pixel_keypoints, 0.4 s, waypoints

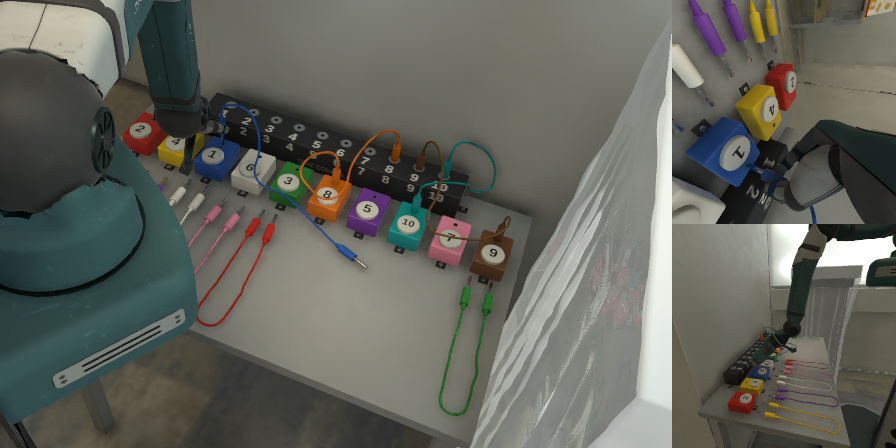R -222 -189 1269, 53 8 85, -75 -43 50, 3, tips 19 33 124, 16 59 126, 7 45 63. Base. Camera 1653, 9 -66 -75

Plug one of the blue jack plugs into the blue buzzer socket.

R336334505386356505380352503t500506498i501493498m500500500
